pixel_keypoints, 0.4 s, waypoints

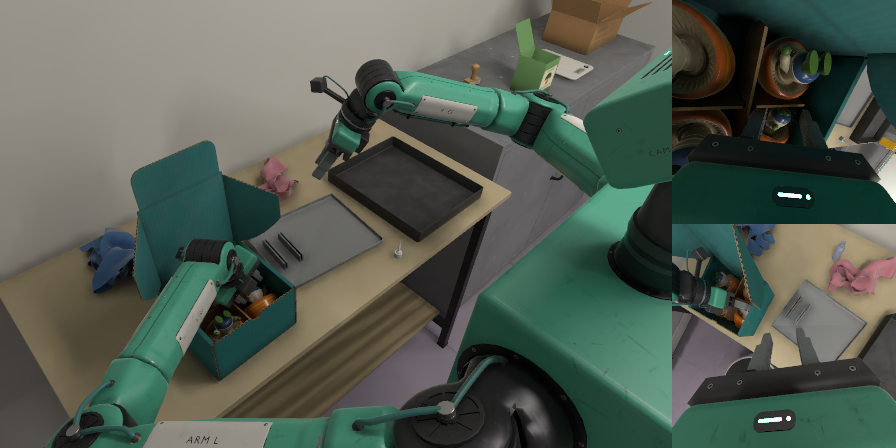R -31 -116 1009, -51 62 60, 11 -64 76, 35. L -186 136 1062, 16 36 92, 53 -82 22, 48. Base. Camera 906, 4 -74 -68

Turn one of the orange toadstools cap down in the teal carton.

R515348500 L394575512 B500500500
